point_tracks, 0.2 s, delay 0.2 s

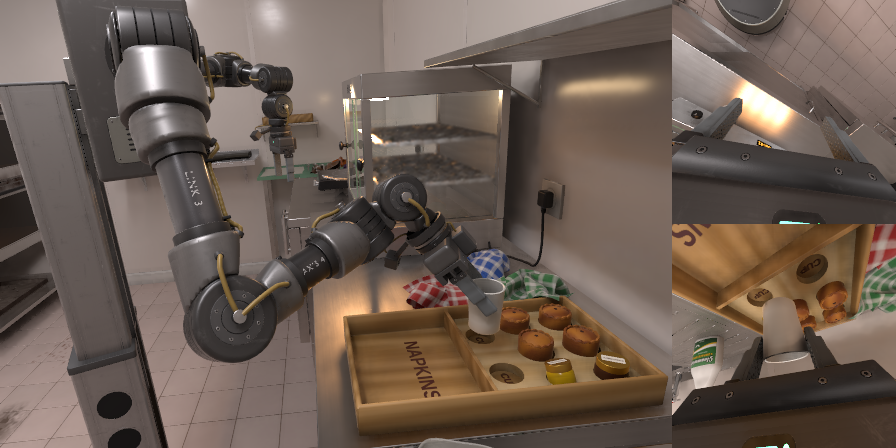R 236 115 648, 67 74 8, 24 -31 92, 55. L -163 -155 1297, 7 95 30, -43 -25 87, 110. Base. Camera 456, -7 -95 -30
0: (434.5, 239.9, 0.639)
1: (486.1, 307.6, 0.613)
2: (481.7, 285.1, 0.682)
10: (279.5, 135.6, 1.261)
11: (277.3, 171.2, 1.353)
12: (290.3, 177.0, 1.240)
base: (0.000, 0.000, 0.000)

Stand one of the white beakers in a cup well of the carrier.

0: (454.3, 262.7, 0.615)
1: (507.3, 336.2, 0.583)
2: (505.1, 310.5, 0.649)
10: (279.4, 135.6, 1.261)
11: (277.3, 171.2, 1.354)
12: (290.3, 177.0, 1.241)
